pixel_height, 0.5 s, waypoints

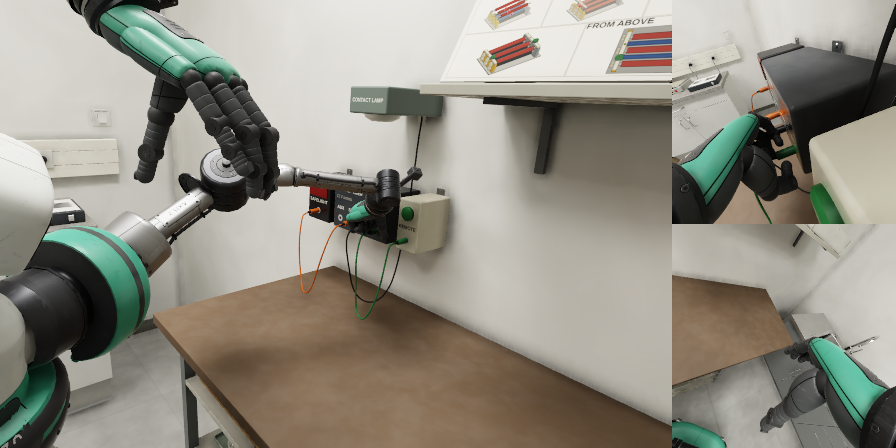R -114 68 379, 0 100 0, 98 0 -21, 96, tips 15 -12 123, 21 106 124, 4 106 125, -13 107 122, -28 104 102. L 111 320 1047, 25 89 37, 64 14 -76, 14, tips 17 -27 106, 17 -67 108, 6 -44 72, -10 -40 64, -22 -39 57. Base. Camera 531, 1 27 96, 100 -5 0

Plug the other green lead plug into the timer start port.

R203174463 L351222255500500500501t500501500i500499500m500501502r500500502l500500502 B500500500
